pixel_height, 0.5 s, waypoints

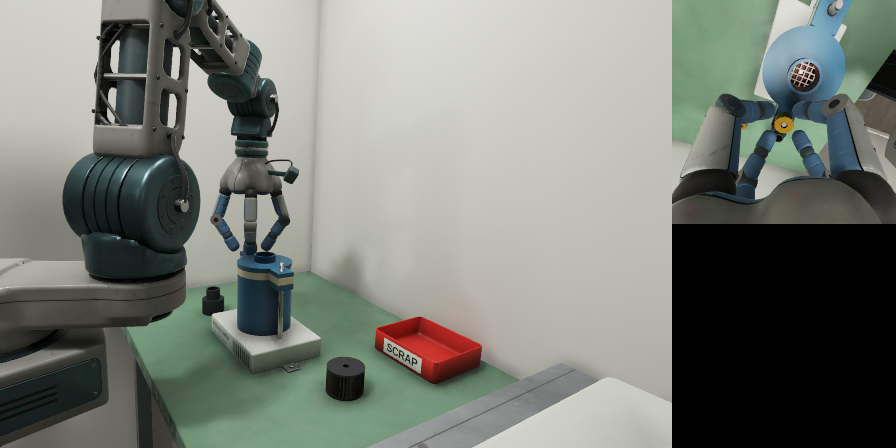R -151 199 819, 0 100 0, -98 0 -18, 39, tips 0 -29 157, 29 0 157, 0 29 158, -29 0 157. Base. Camera 375, 1 19 98, 100 -5 0

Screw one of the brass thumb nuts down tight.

R249241177500401499466t500515496i481500495m500479494r520500494 B500500500
